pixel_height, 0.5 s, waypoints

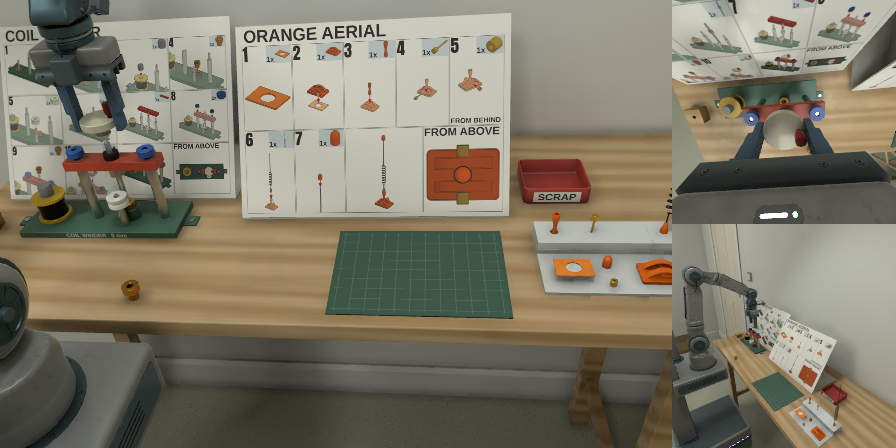R -387 386 826, 0 100 1, 99 0 -12, 55. Camera 572, -5 59 81, 100 9 0

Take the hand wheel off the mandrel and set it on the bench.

R119123188500500500490
